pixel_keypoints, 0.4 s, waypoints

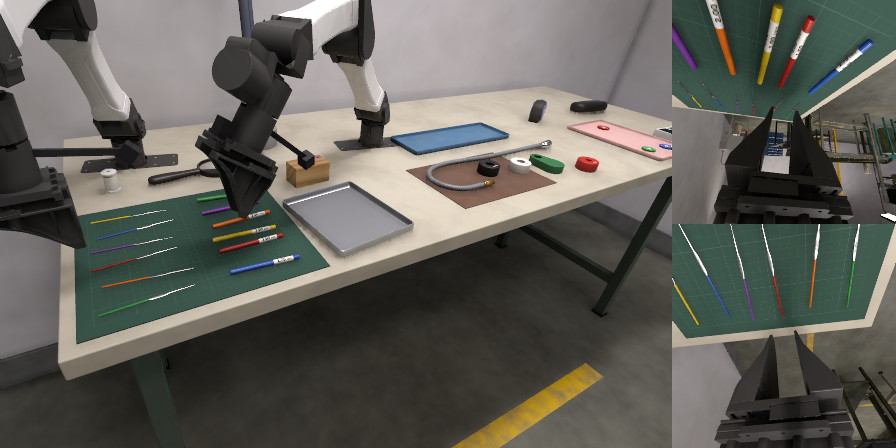R -359 16 551, -6 85 52, 56 46 -69, 27. L -149 -25 622, -46 88 10, 60 40 -69, 27. Camera 396, 5 -84 -54

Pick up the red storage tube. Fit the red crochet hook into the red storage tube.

R217395499241504500245528500 L430382486401494489392477496
